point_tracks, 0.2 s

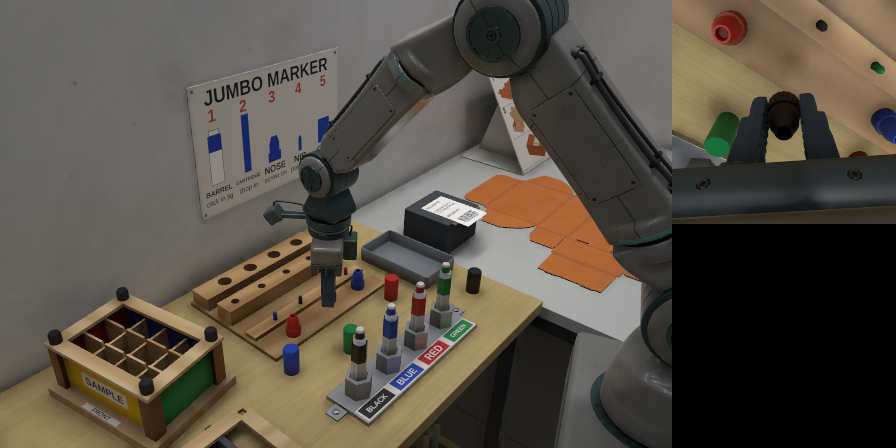R -12 115 1012, -1 87 50, 6 -50 87, 23. Camera 652, 0 -87 -49
0: (327.6, 230.2, 0.952)
1: (326.7, 300.7, 0.993)
2: (328.5, 285.1, 1.030)

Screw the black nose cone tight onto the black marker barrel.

0: (332.7, 226.7, 0.918)
1: (334.6, 295.3, 0.969)
2: (329.5, 288.5, 0.985)
